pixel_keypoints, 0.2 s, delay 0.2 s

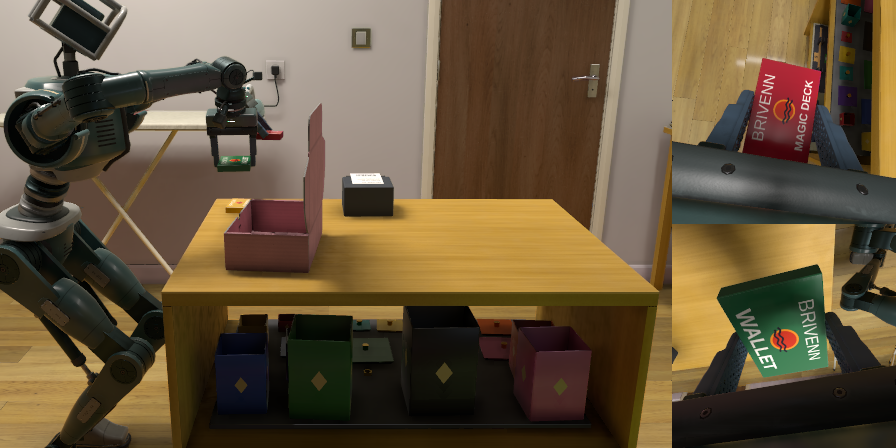R -234 -146 1629, -1 86 51, -100 3 -7, 72. L -202 -265 2018, 63 75 19, -7 30 -95, 56. Base. Camera 483, 0 -96 -29

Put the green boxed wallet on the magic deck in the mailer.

R395331500417404500380405500 L402311500427363502431357498 B504445501
